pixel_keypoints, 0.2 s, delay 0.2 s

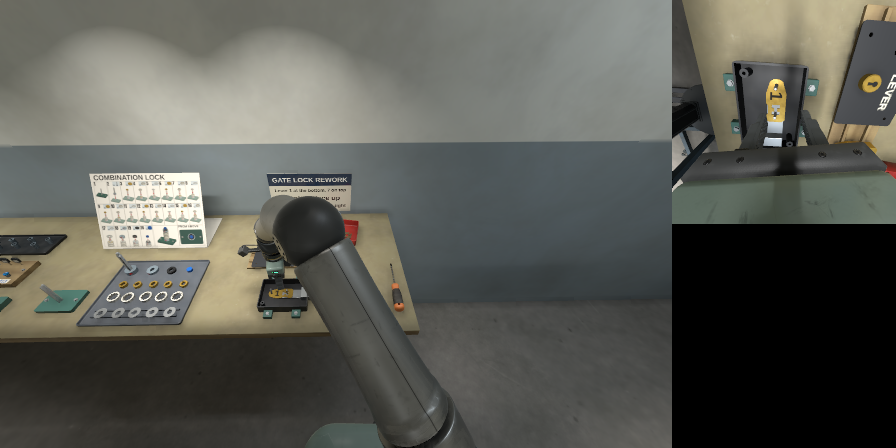R -184 182 828, 0 75 66, -17 -65 74, 48. Camera 749, 0 -76 -65

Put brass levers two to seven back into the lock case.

R456509562467553569453540543
